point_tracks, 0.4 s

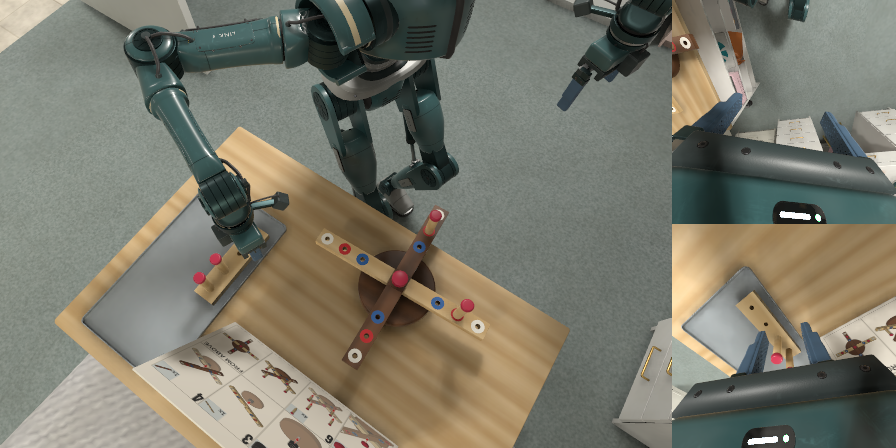R -172 40 875, 2 41 91, 54 76 -36, 46. L 470 -253 818, 2 40 91, 83 -52 21, 110. Base. Camera 965, -2 -40 -91
0: (235.0, 217.9, 0.766)
1: (241.2, 230.3, 0.887)
2: (256.8, 256.2, 0.864)
10: (624.9, 36.3, 0.708)
11: (611.1, 71.9, 0.831)
12: (562.1, 103.4, 0.804)
base: (0.000, 0.000, 0.000)

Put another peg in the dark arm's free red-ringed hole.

0: (192.9, 225.5, 0.770)
1: (204.2, 237.4, 0.891)
2: (219.4, 263.0, 0.867)
10: (624.8, 36.3, 0.708)
11: (611.2, 71.8, 0.831)
12: (562.1, 103.4, 0.804)
